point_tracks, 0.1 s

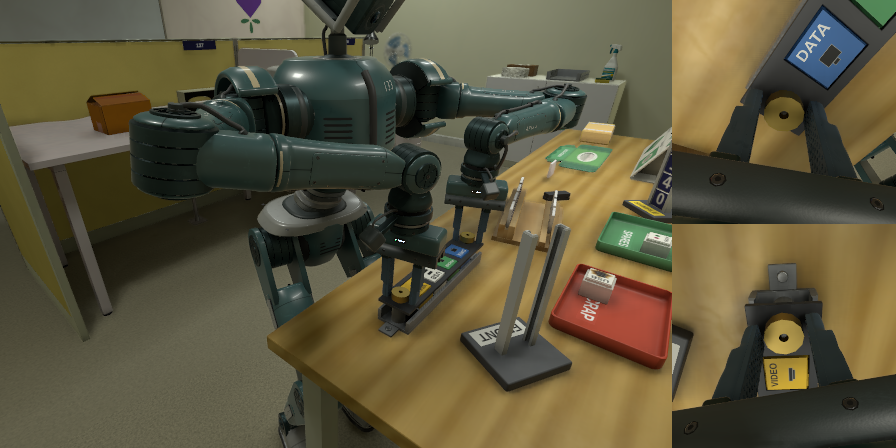R 106 110 617, 0 89 45, -86 -23 45, 35. L 275 24 792, 0 89 45, -95 -15 29, 35. Base. Camera 1266, 0 -89 -45
0: (405.9, 224.8, 0.563)
1: (416.1, 295.9, 0.605)
2: (384.2, 285.5, 0.630)
10: (476.5, 180.1, 0.737)
11: (453.0, 232.3, 0.800)
12: (480.6, 236.4, 0.784)
base: (0.000, 0.000, 0.000)

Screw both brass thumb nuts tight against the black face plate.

0: (405.9, 224.7, 0.564)
1: (419.4, 297.0, 0.602)
2: (381.3, 284.4, 0.633)
10: (476.5, 180.1, 0.737)
11: (450.3, 231.8, 0.801)
12: (483.5, 236.9, 0.782)
